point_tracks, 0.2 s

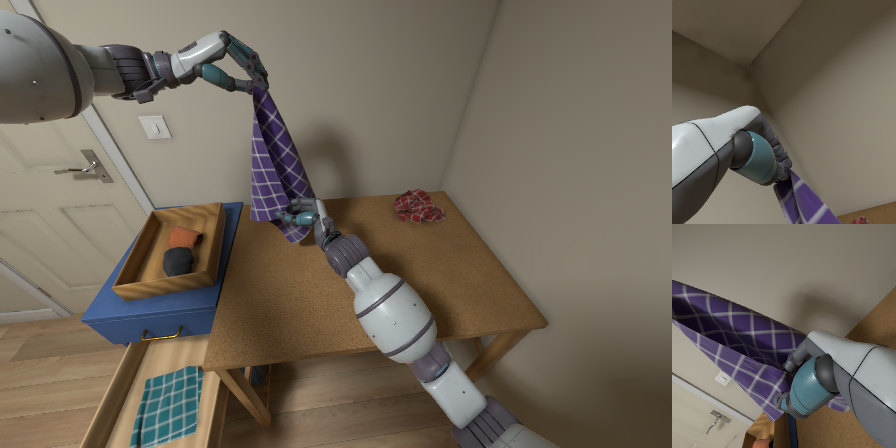R -151 -39 734, -95 -12 29, 30 -63 72, 14, tips 22 41 153, 30 75 155, 6 74 155. L -172 -316 572, 75 23 62, -54 76 36, 0, tips 15 -48 154, 26 -59 153, 6 -63 156. Base. Head -7 41. Camera 1506, 0 -75 -66
0: (321.8, 213.9, 0.700)
1: (280.7, 213.0, 0.722)
2: (285.8, 206.1, 0.746)
3: (0.022, 0.041, 0.153)
4: (0.030, 0.075, 0.155)
5: (0.006, 0.074, 0.155)
10: (202.6, 48.8, 0.498)
11: (257.6, 87.9, 0.576)
12: (261.3, 79.5, 0.569)
13: (0.015, -0.048, 0.154)
14: (0.026, -0.059, 0.153)
15: (0.006, -0.063, 0.156)
base: (0.000, 0.000, 0.000)
head: (-0.120, 0.721)

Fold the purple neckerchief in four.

0: (321.9, 213.3, 0.702)
1: (281.6, 211.4, 0.728)
2: (285.4, 206.3, 0.746)
3: (0.022, 0.045, 0.153)
4: (0.030, 0.070, 0.155)
5: (0.006, 0.068, 0.155)
10: (202.4, 48.6, 0.498)
11: (257.4, 87.8, 0.576)
12: (261.2, 79.3, 0.568)
13: (0.024, -0.079, 0.142)
14: (0.028, -0.044, 0.147)
15: (0.007, -0.053, 0.150)
